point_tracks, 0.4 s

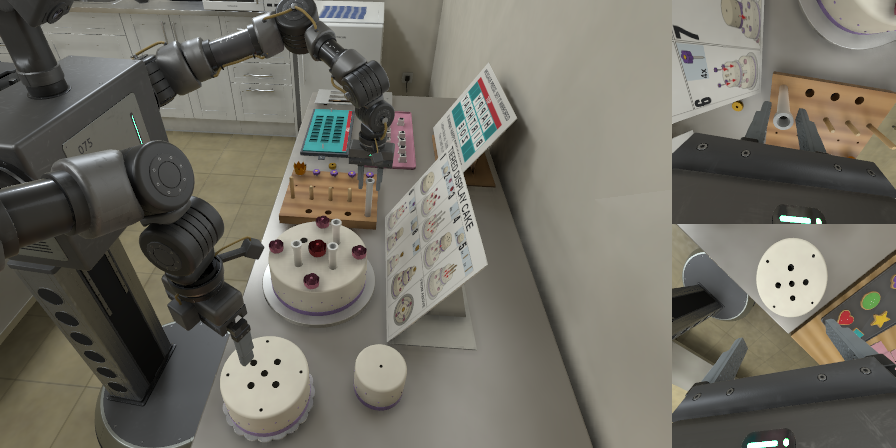R -180 170 616, 0 75 66, 82 38 -43, 110. L 90 -106 1089, 0 75 66, -98 -12 13, 36. Base. Camera 1579, 0 -75 -66
0: (199.1, 283.1, 0.536)
1: (188.3, 314.1, 0.644)
2: (247.5, 356.9, 0.588)
10: (371.3, 144.2, 1.010)
11: (358.4, 182.4, 1.093)
12: (378.9, 184.5, 1.086)
base: (0.000, 0.000, 0.000)

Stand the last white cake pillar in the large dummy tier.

0: (199.0, 283.0, 0.537)
1: (188.2, 314.0, 0.644)
2: (247.5, 356.8, 0.588)
10: (371.2, 144.2, 1.010)
11: (359.4, 182.4, 1.093)
12: (377.8, 184.3, 1.086)
base: (0.000, 0.000, 0.001)
